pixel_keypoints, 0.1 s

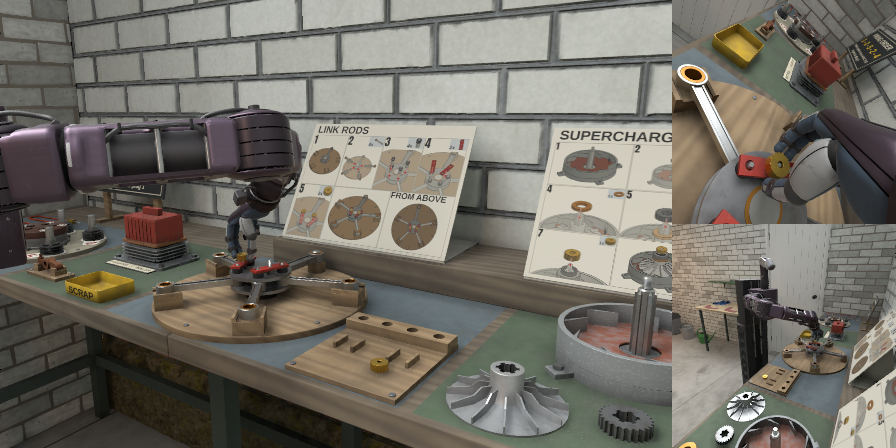R -181 59 1106, 2 98 21, -70 -14 70, 28, tips 13 19 105, 20 60 105, 5 60 105, -8 34 55, -18 33 50. Base. Camera 384, -1 -98 -22

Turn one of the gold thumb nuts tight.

R404453500419545507395541494t500500500i500500500m500500500r500500500l500500500
